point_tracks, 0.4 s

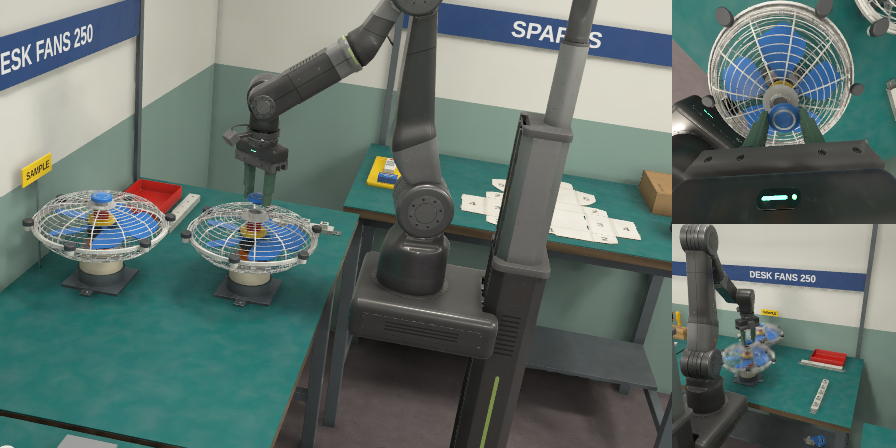R -167 -59 1753, -12 91 39, -77 -33 54, 42. Base. Camera 865, 12 -91 -39
0: (261.5, 141.8, 1.706)
1: (267.5, 199.9, 1.736)
2: (246.5, 190.7, 1.770)
base: (0.000, 0.000, 0.000)

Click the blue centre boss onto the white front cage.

0: (260.6, 144.0, 1.698)
1: (264.9, 201.7, 1.730)
2: (247.1, 194.0, 1.758)
